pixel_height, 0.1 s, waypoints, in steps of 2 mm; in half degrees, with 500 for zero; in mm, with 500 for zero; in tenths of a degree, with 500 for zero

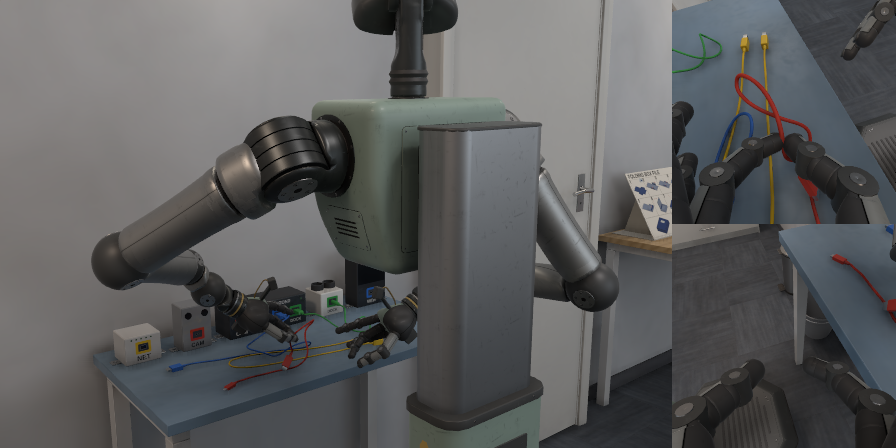R 42 567 1379, -76 57 -30, -37 0 93, 30, tips 0 -25 145, 23 103 129, 0 23 147, -23 102 129. L -114 566 1511, 73 59 36, 30 19 -93, 0, tips 0 8 146, 23 -78 145, 0 -7 148, -23 -80 145. Base. Camera 1423, 0 20 98, 100 1 0

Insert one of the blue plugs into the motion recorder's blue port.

R358355428500500499501t500500500i500500501m500500500r500500501 L285332431498504502500t500489495i500500500m500517492r500500500 B500500500
